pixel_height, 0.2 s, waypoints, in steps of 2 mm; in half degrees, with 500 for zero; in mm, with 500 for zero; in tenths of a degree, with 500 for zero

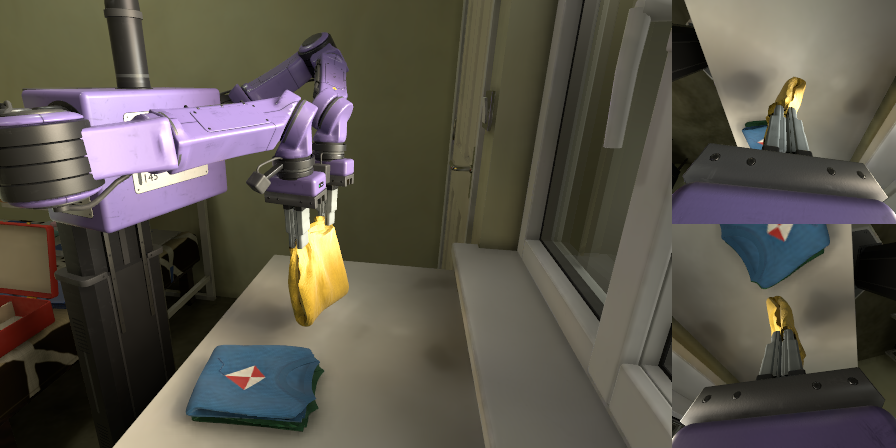R -65 271 686, 3 100 8, -93 0 38, 4. L -18 270 805, -3 100 -8, 93 0 -38, 5. Base. Camera 1258, 0 33 94, 100 -1 0

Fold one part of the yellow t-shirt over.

R296239494500500501497 L324218494500500501495 B500500500
